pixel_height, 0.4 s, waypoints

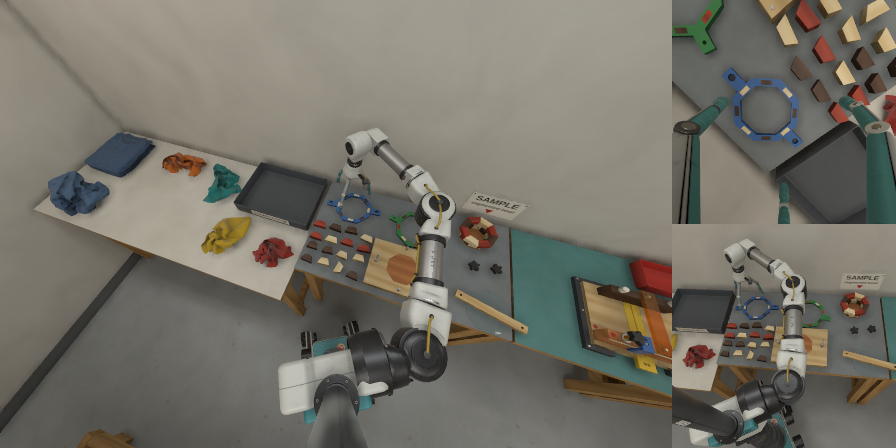R 60 873 662, -5 100 1, -100 -5 -6, 175, tips 0 -96 200, 83 48 200, -83 48 200. Base. Camera 1046, 0 87 50, 100 0 0

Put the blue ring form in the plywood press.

R354200068499506495500m500500500 B500500500
